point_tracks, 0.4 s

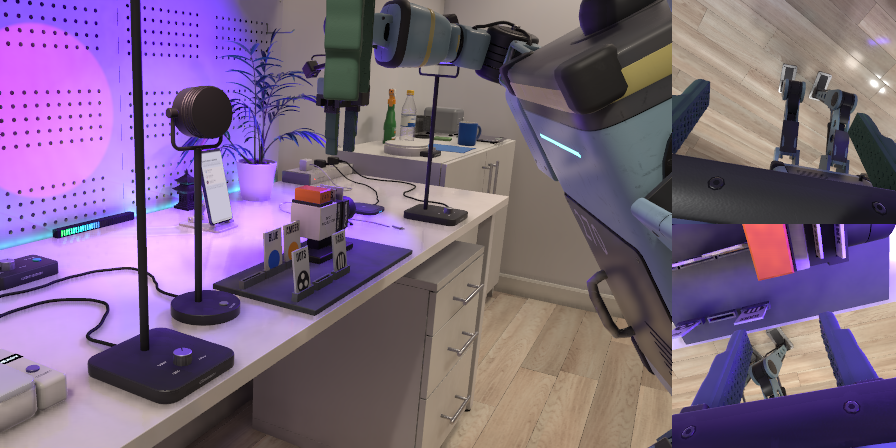R 8 -141 1138, -6 97 25, 49 -20 85, 54. L 10 -101 435, -5 97 25, 10 -25 96, 110. Base. Camera 380, 5 -97 -25
0: (343.4, 77.8, 1.107)
1: (329.4, 147.4, 1.107)
2: (349.1, 143.6, 1.169)
10: (359.7, -113.7, 0.404)
11: (355.9, 75.2, 0.497)
12: (340.1, 79.3, 0.372)
base: (0.000, 0.000, 0.000)

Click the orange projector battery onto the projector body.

0: (354.8, 73.5, 1.095)
1: (341.0, 143.9, 1.094)
2: (360.4, 140.3, 1.157)
10: (359.4, -113.5, 0.404)
11: (355.6, 75.3, 0.497)
12: (339.7, 79.3, 0.372)
